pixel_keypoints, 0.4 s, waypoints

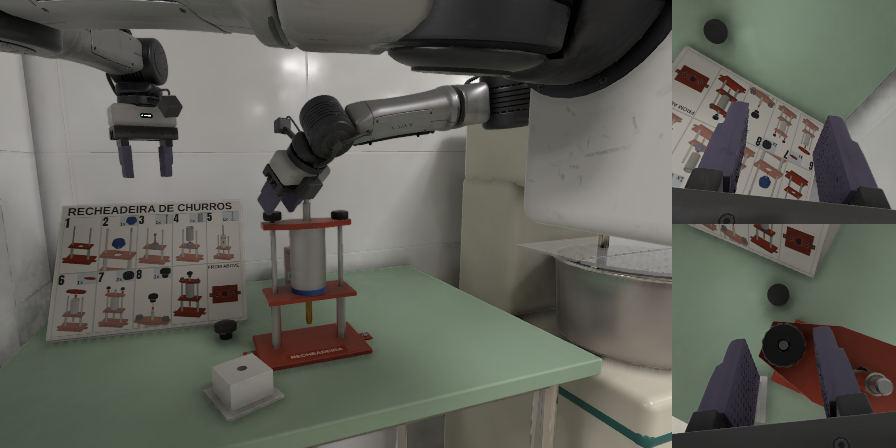R -104 -40 700, -52 64 57, 66 -12 74, 41. L -318 -91 655, 2 99 15, -79 11 -60, 48. Base. Camera 1174, -1 -99 -15

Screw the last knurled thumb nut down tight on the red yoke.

R519376430463459428497454451 L354327531346434514372432545
